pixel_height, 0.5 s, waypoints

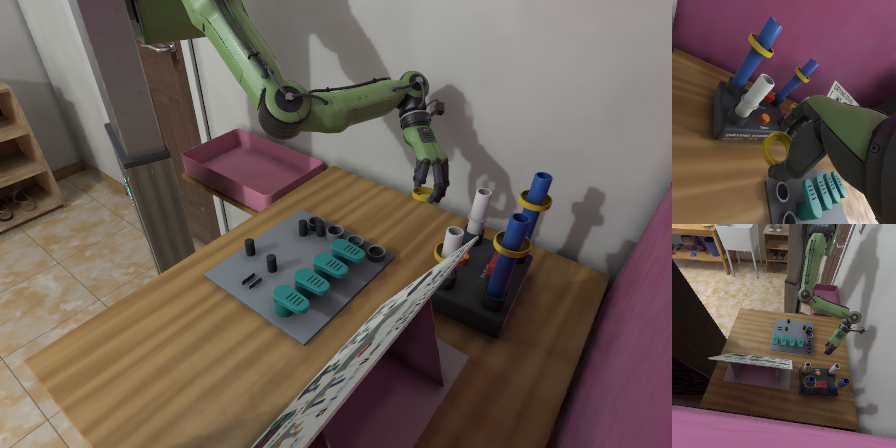R 199 504 767, -5 97 -22, 32 -20 -93, 52, tips 14 9 124, 23 76 125, 7 77 125, -10 43 56. Base. Camera 662, 0 61 79, 100 0 0

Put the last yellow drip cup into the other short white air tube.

R472169234511519497485t501515499i499492499m500493499r500500500 B500500500
